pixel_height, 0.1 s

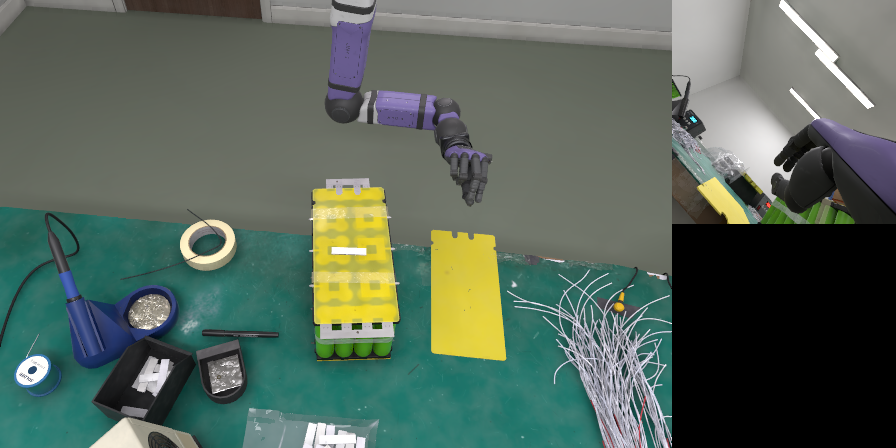R 282 804 687, -12 32 -94, 14 -93 -34, 9, tips 16 36 119, 23 60 122, 6 61 121, -8 31 77, -18 32 69. Base. Camera 883, 1 79 61, 100 -1 0

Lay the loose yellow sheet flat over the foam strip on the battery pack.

R468211044484497505501t499498501i500503501m500502501r500500500l500500500 B500500500
